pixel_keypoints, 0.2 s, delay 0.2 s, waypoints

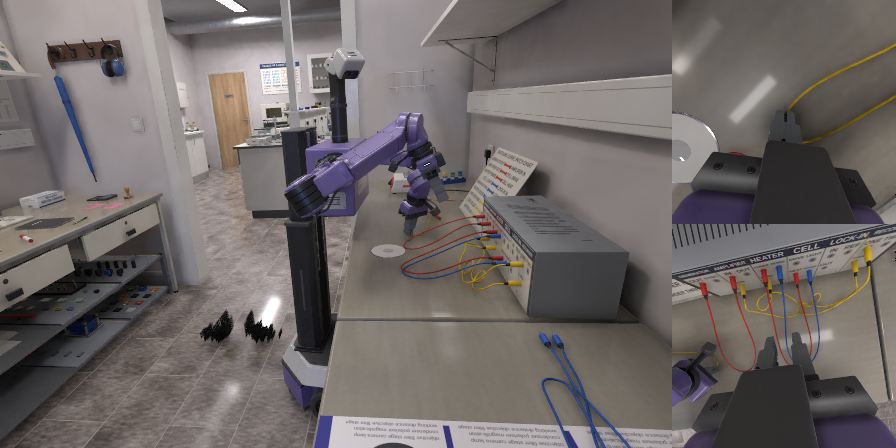R 296 -80 1043, 47 85 22, -14 32 -94, 23. L 268 25 1377, -9 83 56, 87 -20 44, 2. Base. Camera 486, -6 -95 -31

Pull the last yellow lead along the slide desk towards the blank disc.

R586399501603453500605459500 L578467500576507504566511496 B500500500
